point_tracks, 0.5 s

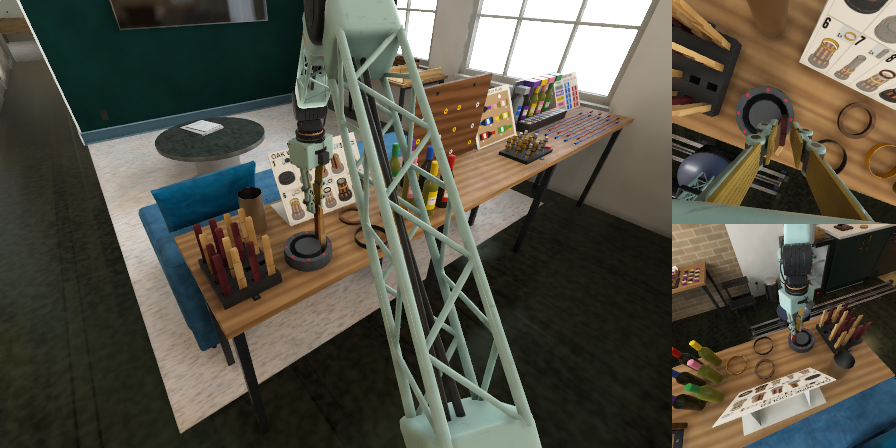R -75 -69 1144, 1 80 60, 63 -47 62, 26. Base. Camera 810, 0 -80 -59
0: (311.6, 171.9, 1.072)
1: (308.9, 205.8, 1.130)
2: (317.8, 200.1, 1.158)
base: (0.000, 0.000, 0.000)

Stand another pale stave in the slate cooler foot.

0: (310.9, 163.1, 1.051)
1: (307.8, 198.1, 1.108)
2: (316.9, 192.6, 1.137)
